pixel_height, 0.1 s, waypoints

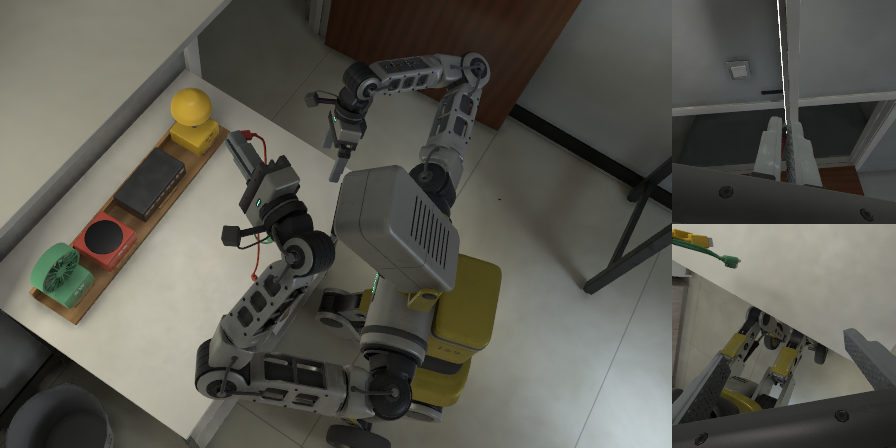R 141 1270 726, -20 90 -38, -9 37 93, 110. L -50 869 517, -55 -3 84, 26 -95 14, 7. Base. Camera 1516, 11 91 41, 99 -12 0

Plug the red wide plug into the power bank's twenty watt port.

R330158247501501501500 L235142647500500500493 B500500500
